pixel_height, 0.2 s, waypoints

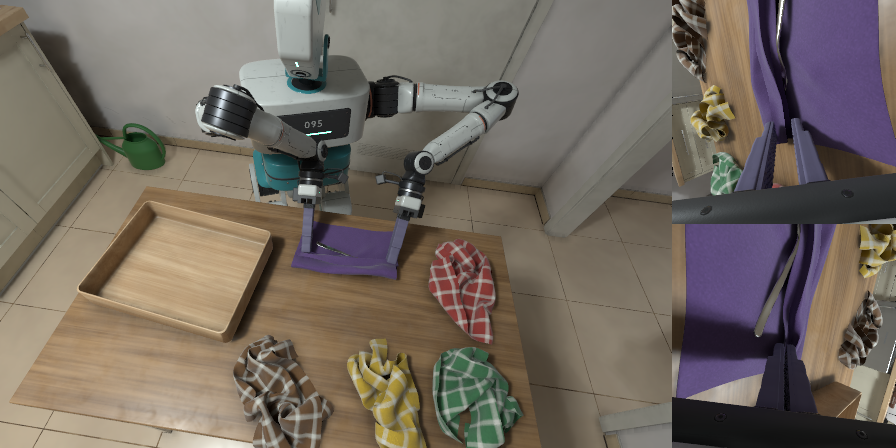R -34 780 495, -4 65 -76, -9 -76 -64, 2. L 194 772 465, -22 65 -73, 10 76 65, 20. Base. Camera 800, 5 80 59, 100 -6 0

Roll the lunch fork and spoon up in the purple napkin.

R306246020500500500498 L392250040503503502500 B500500500
